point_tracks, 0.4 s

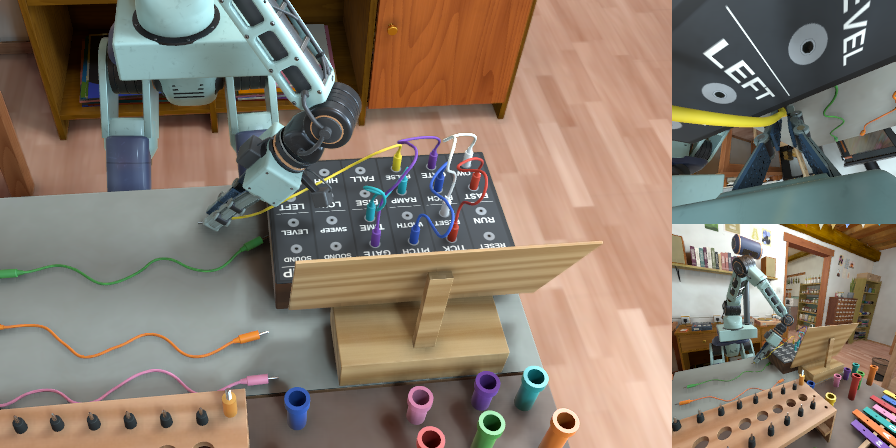R -181 -15 1191, -63 46 63, -10 75 -65, 12. Base. Camera 933, 5 -65 -76
0: (261.9, 174.6, 1.116)
1: (219.3, 205.5, 1.202)
2: (215.1, 220.8, 1.181)
base: (0.000, 0.000, 0.000)

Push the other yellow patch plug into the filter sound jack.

0: (261.6, 171.8, 1.112)
1: (218.3, 205.9, 1.194)
2: (215.6, 215.7, 1.180)
